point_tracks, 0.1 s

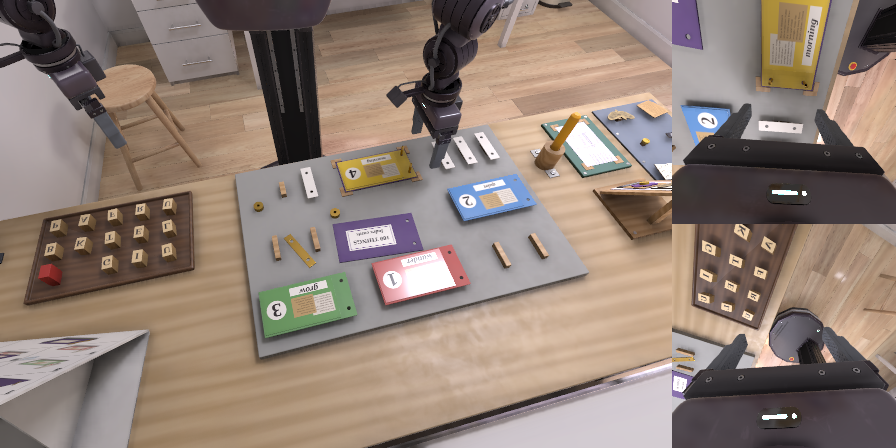R -415 -181 657, 2 54 84, -67 -62 41, 110. L 188 -165 769, 2 54 84, -24 -81 53, 92. Base. Camera 629, -2 -54 -84
0: (58.4, 60.2, 0.556)
1: (117.8, 140.7, 0.631)
2: (87.9, 103.7, 0.684)
10: (437.2, 95.9, 0.669)
11: (415.2, 125.8, 0.799)
12: (435.4, 163.4, 0.739)
base: (0.000, 0.000, 0.000)

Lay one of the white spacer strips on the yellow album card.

0: (59.7, 59.1, 0.556)
1: (118.9, 139.8, 0.630)
2: (88.8, 102.9, 0.684)
10: (457.8, 92.7, 0.674)
11: (432.7, 122.9, 0.804)
12: (454.2, 160.0, 0.745)
